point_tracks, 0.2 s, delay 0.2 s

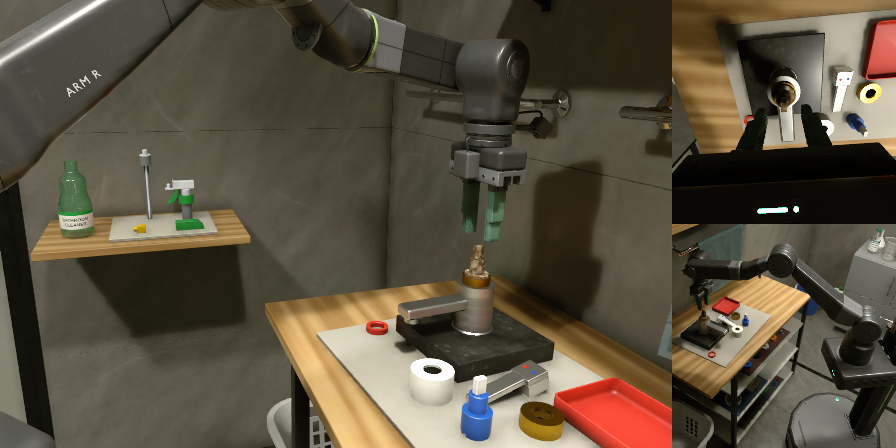R 210 6 798, -2 96 26, 40 25 -88, 40. Camera 410, 1 -96 -26
0: (486.7, 144.7, 0.766)
1: (466.6, 222.3, 0.824)
2: (493.0, 232.8, 0.771)

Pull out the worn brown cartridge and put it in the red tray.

0: (486.0, 153.7, 0.769)
1: (466.0, 230.4, 0.827)
2: (492.3, 241.5, 0.774)
